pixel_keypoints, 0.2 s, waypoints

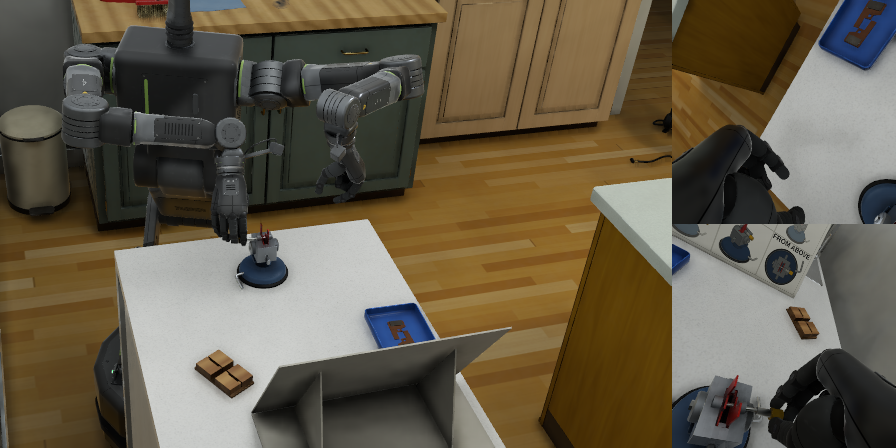R -208 28 2077, 1 83 56, 5 56 -83, 2, tips 15 37 124, 22 58 127, 4 50 124, -13 48 122, -27 49 109. L -14 -65 2075, -54 59 59, -84 -41 -36, 18, tips 15 -24 124, 15 -70 126, 7 -44 74, -10 -40 66, -21 -39 59. Base. Camera 1339, 8 -81 -57

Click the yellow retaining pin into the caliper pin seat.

R405446502409513501410519503t505511496i499488496m500500500r500501500l500500500 L523402500487449501499458500t500500500i499500500m500500499r500500500l500500500 B500500500
